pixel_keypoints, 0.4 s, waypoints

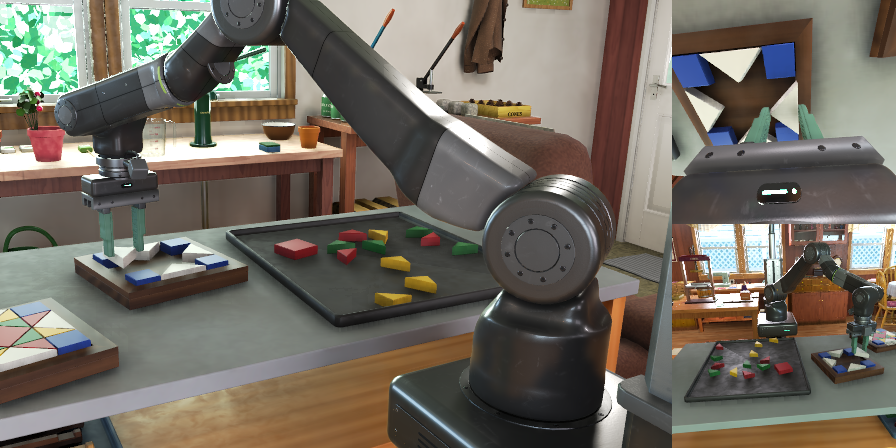R -350 36 1150, -3 96 26, -76 15 -63, 40. Base. Camera 1278, 2 -96 -26

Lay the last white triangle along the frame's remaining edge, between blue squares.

R287425501305527500274535502
